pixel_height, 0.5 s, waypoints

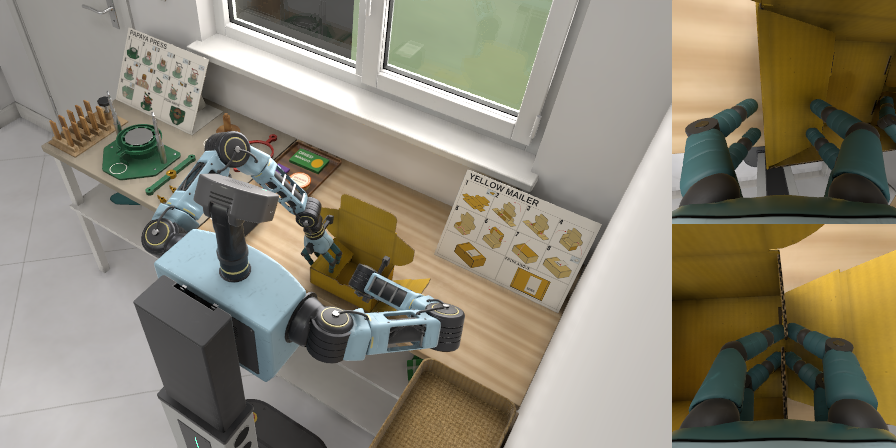R 180 1454 1108, 31 83 47, 84 0 -55, 0, tips 17 -5 130, 19 9 130, -19 6 131, -19 -7 131. L 5 1425 1193, 22 98 1, 84 -18 -51, 54, tips 18 35 131, 19 -35 131, -19 -35 131, -19 34 131. Base. Camera 1492, 2 72 69, 100 -3 0

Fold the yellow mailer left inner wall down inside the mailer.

R380290035500500500500t501510496i501480490m501482490r501517491 L325263062513500516499t500500500i500500500m500500500r500501500 B500500500
